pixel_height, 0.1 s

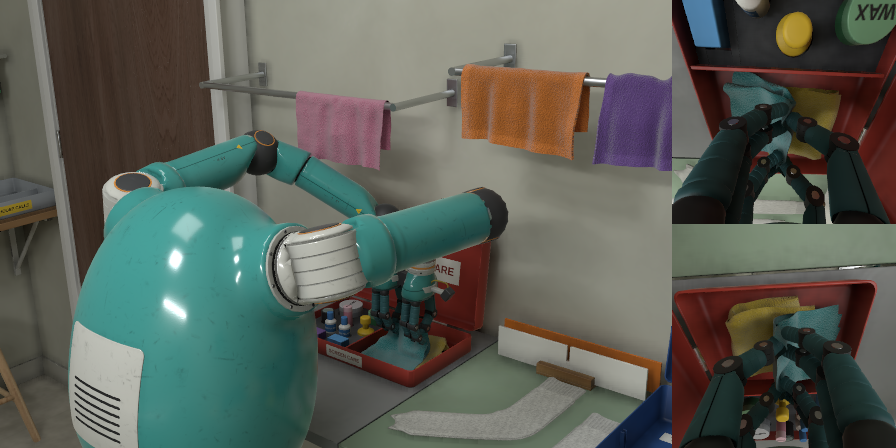R 146 780 1645, -3 100 3, -67 0 -74, 0, tips 0 -8 145, 12 5 146, -12 3 147. L 92 778 1699, 4 100 -2, 68 -1 74, 0, tips 0 11 145, 12 -3 146, -12 -3 146. Base. Camera 846, -1 31 95, 100 4 0

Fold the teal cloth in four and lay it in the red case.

R422336057500500500500t500522488i500484492m500481490 L395325058500500500501t500479489i500514492m500517491
